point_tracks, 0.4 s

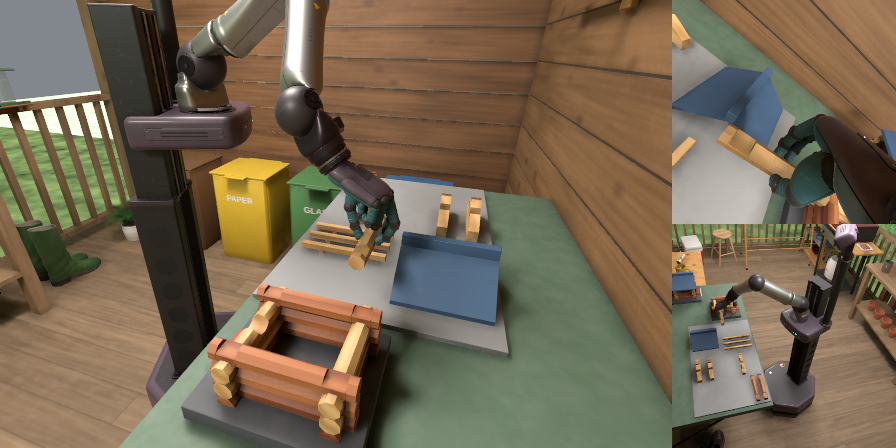R 59 18 614, 2 90 44, 95 12 -29, 21, tips 15 29 124, 24 65 125, 6 65 125, -10 43 56, -22 41 51. Base. Camera 438, 2 -89 -45
0: (370.3, 167.3, 0.562)
1: (357.5, 231.7, 0.620)
2: (380.0, 234.6, 0.608)
3: (0.015, 0.029, 0.124)
4: (0.024, 0.065, 0.125)
5: (0.006, 0.065, 0.125)
6: (-0.010, 0.043, 0.056)
7: (-0.022, 0.041, 0.051)
base: (0.000, 0.000, 0.000)

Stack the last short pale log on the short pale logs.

0: (366.1, 187.3, 0.454)
1: (356.3, 263.8, 0.510)
2: (373.6, 266.5, 0.503)
3: (0.016, 0.049, 0.118)
4: (0.023, 0.054, 0.122)
5: (0.006, 0.055, 0.121)
7: (-0.021, 0.041, 0.052)
